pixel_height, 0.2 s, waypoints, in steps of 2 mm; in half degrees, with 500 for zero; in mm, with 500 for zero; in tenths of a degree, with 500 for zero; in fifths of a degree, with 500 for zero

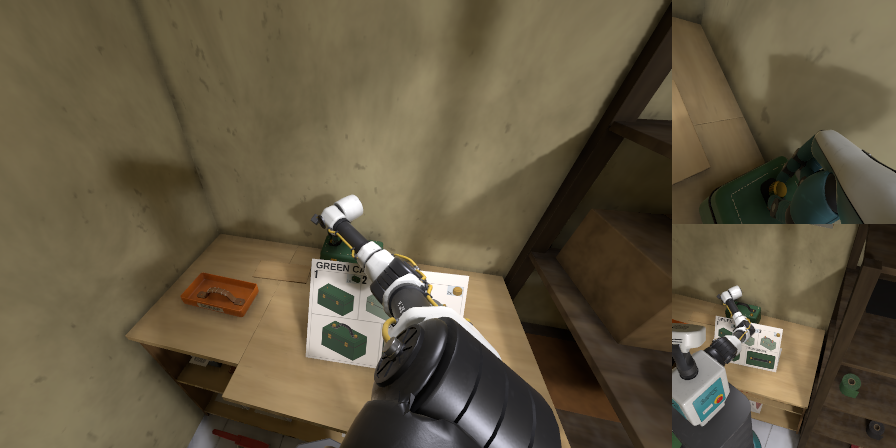R -14 617 729, 0 100 0, -37 0 93, 7, tips 15 31 124, 16 60 125, 7 44 64, -10 42 58, -22 42 52. Base. Head -54 37. Camera 1568, 0 60 80, 100 0 0

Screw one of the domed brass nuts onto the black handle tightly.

R331238475500515500493t501506498i501493498m500500500r500500500l500500500 B500500500
